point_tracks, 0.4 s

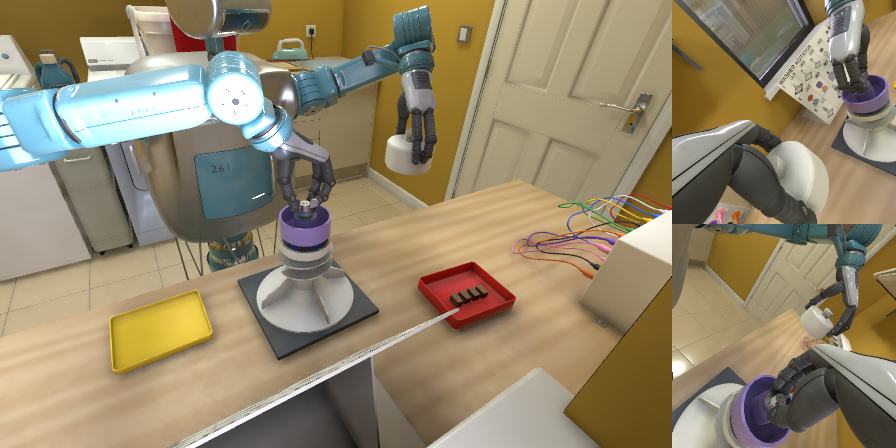R -55 -41 583, -5 83 55, 84 -27 47, 22, tips 13 28 124, 24 64 125, 7 66 126. L 143 -151 664, -5 83 55, -19 -55 81, 86, tips 15 4 125, 21 -98 126, 4 -96 125. Base. Camera 1328, 4 -83 -56
0: (303.0, 131.3, 0.517)
1: (292.3, 202.3, 0.573)
2: (314.0, 196.6, 0.593)
3: (0.013, 0.028, 0.124)
4: (0.024, 0.064, 0.125)
5: (0.007, 0.066, 0.126)
10: (419.1, 81.4, 0.598)
11: (398.6, 137.0, 0.707)
12: (418.4, 156.7, 0.621)
13: (0.015, 0.004, 0.125)
14: (0.021, -0.098, 0.126)
15: (0.004, -0.096, 0.125)
base: (0.000, 0.000, 0.000)

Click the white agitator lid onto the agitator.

0: (304.5, 131.4, 0.516)
1: (296.5, 200.2, 0.579)
2: (312.5, 198.9, 0.586)
3: (0.017, 0.031, 0.124)
4: (0.023, 0.064, 0.125)
5: (0.006, 0.063, 0.125)
10: (419.1, 81.3, 0.598)
11: (399.9, 138.2, 0.701)
12: (416.9, 155.1, 0.627)
13: (0.016, -0.009, 0.126)
14: (0.020, -0.091, 0.127)
15: (0.005, -0.090, 0.125)
